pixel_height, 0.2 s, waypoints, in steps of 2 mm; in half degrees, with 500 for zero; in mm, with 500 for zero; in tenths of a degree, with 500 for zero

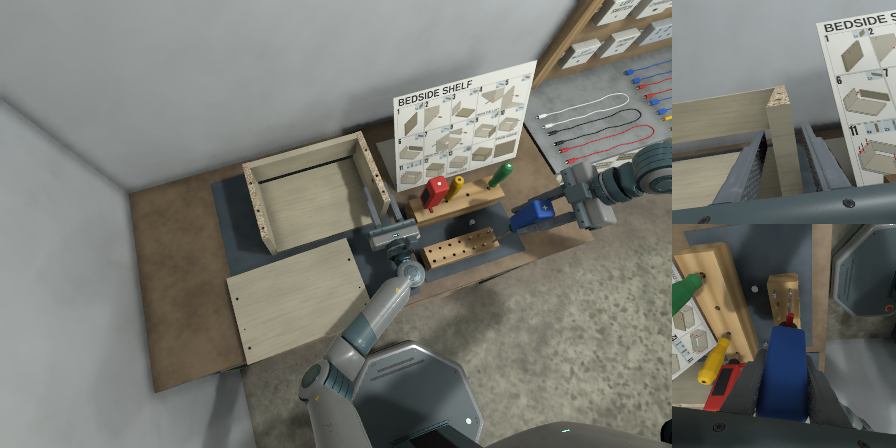R 438 731 280, -48 87 -4, 7 0 -100, 42. L 115 856 422, -30 0 95, 95 1 30, 45. Base. Camera 1810, 0 94 35, 100 0 0

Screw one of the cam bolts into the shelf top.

R521219540501501499490 L374189477501500498500 B501500500
